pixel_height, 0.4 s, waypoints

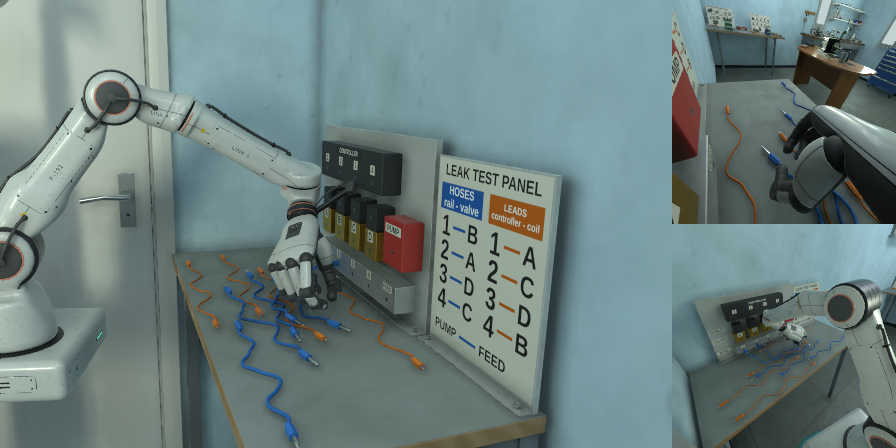R -6 400 1087, 39 91 -16, -38 0 -93, 11, tips 24 44 154, 25 91 157, 9 62 105, -14 57 94, -30 56 85. Base. Camera 436, 0 21 98, 100 -2 0

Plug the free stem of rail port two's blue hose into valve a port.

R329309029499502497499i500500500m500500500r500500500l500500499 B500500500
